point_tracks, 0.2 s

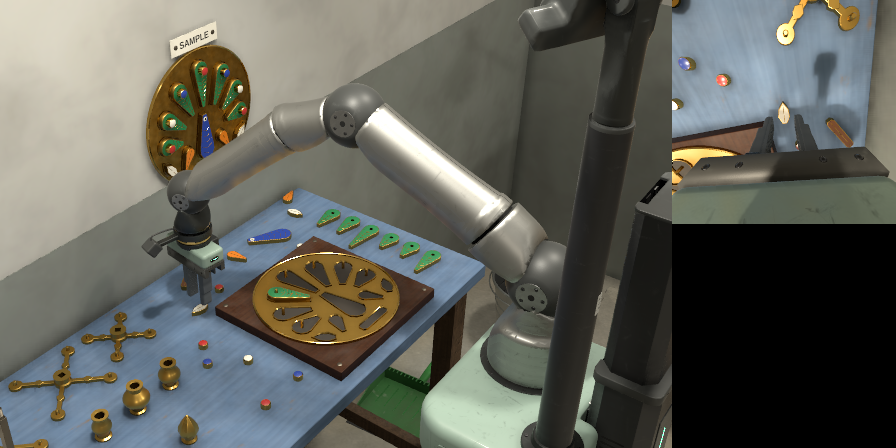R -258 131 1759, 0 84 55, -72 -38 58, 29. Camera 1124, 0 -83 -55
0: (193.1, 240.0, 1.693)
1: (206.5, 298.2, 1.745)
2: (190.0, 287.0, 1.773)

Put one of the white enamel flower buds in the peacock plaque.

0: (193.5, 244.4, 1.697)
1: (206.8, 302.3, 1.749)
2: (190.3, 291.1, 1.778)
